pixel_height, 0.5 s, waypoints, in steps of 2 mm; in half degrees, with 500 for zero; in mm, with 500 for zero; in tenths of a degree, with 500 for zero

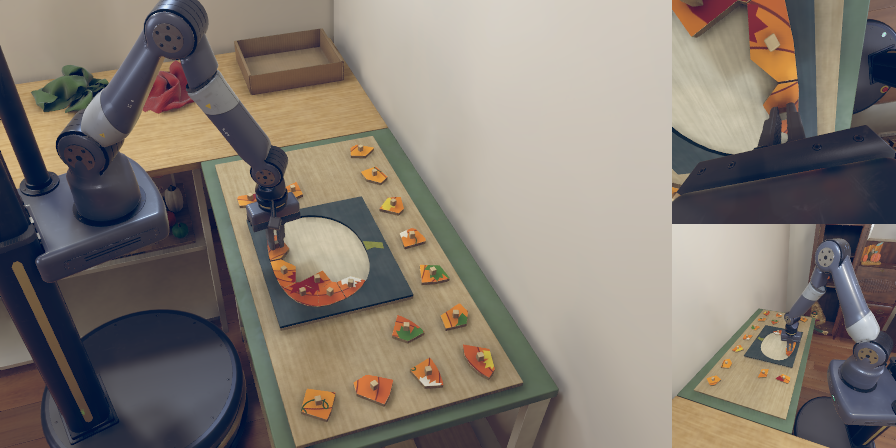R -143 1067 1107, 0 100 1, -91 0 -42, 11. Base. Camera 1915, 0 67 74, 100 0 0

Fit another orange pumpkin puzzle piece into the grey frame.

R275243421500500500516 B500500500
